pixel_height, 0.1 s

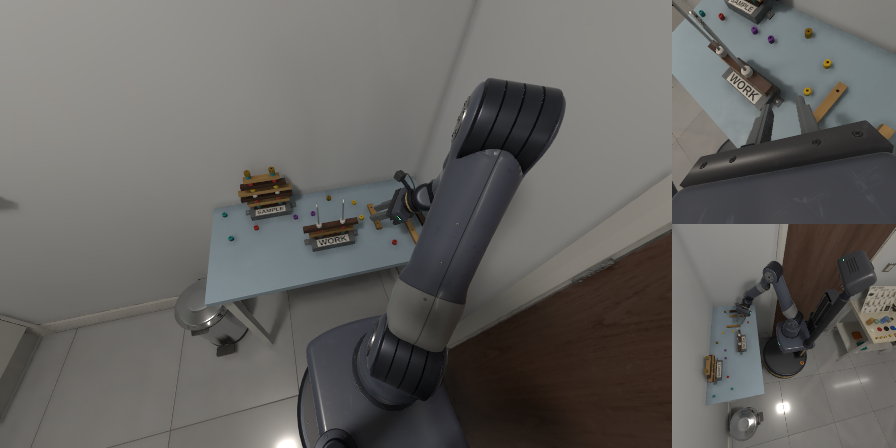R 131 606 508, -65 71 29, 40 0 92, 34. Base. Head -14 53. Camera 720, 0 79 61, 100 0 0

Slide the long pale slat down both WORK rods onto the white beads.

R381213109500519500500 B500500500
